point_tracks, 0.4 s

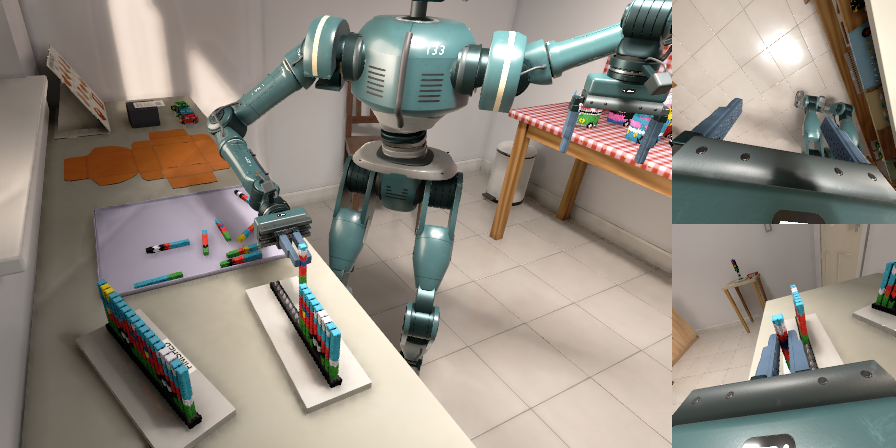R -68 66 870, 45 62 -65, -89 21 -41, 13. L 460 -128 773, -4 86 51, -95 -19 24, 110. Base. Camera 628, 4 -86 -51
0: (277.6, 219.1, 0.947)
1: (308.0, 254.8, 0.877)
2: (292.3, 259.0, 0.863)
10: (627.5, 78.0, 0.712)
11: (560.8, 143.5, 0.789)
12: (643.2, 154.9, 0.758)
base: (0.000, 0.000, 0.000)

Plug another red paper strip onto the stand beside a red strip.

0: (283.8, 226.1, 0.935)
1: (313.9, 263.2, 0.863)
2: (300.4, 266.9, 0.852)
10: (627.5, 78.1, 0.712)
11: (560.9, 143.5, 0.789)
12: (643.2, 155.0, 0.758)
